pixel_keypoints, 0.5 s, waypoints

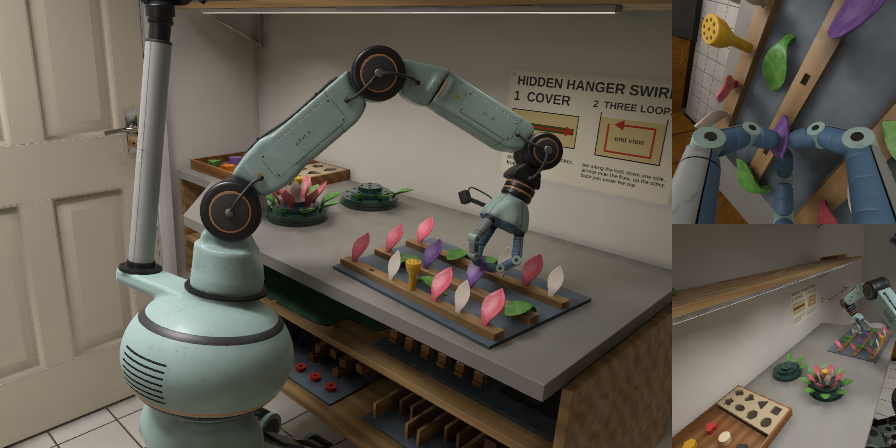R 280 84 1152, -45 89 -3, 69 37 62, 11, tips 0 -14 133, 11 7 132, -12 7 132. Base. Camera 499, 2 -95 -32

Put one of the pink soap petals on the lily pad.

R675463502t500500500i500500500m500500500 B500500500
